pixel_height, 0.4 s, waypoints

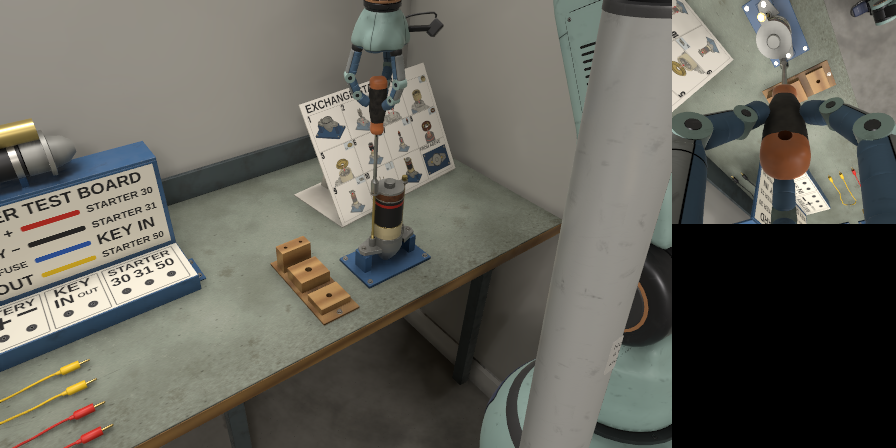R 71 358 862, 0 100 0, -40 0 -92, 27, tips 0 -21 146, 19 12 146, -18 11 146. Base. Camera 744, 0 59 81, 100 1 0

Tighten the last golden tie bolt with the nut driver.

R377094390500500500485t500509497i489494495m510494495 B500500500
